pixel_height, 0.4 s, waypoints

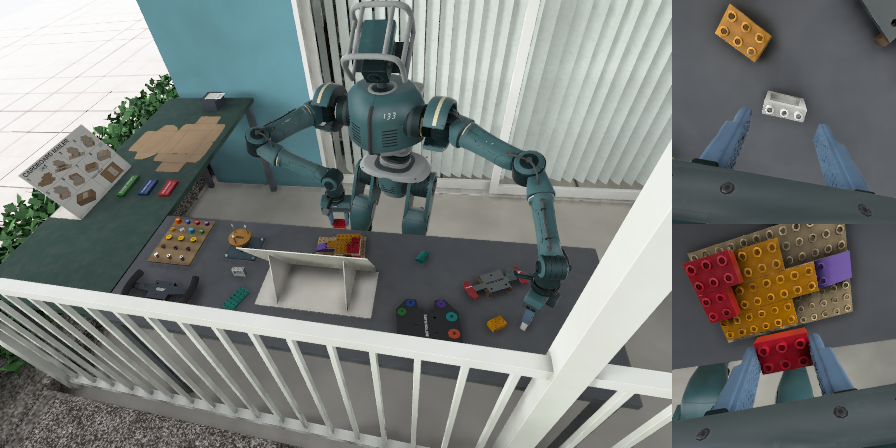R -118 1022 1016, -1 100 1, -99 -1 15, 46. L 449 1052 602, -1 100 -1, 69 2 73, 62. Base. Camera 1129, -9 71 70, 99 13 0

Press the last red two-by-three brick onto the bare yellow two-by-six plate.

R352225093494497500490 L531310077500500500500 B500500500
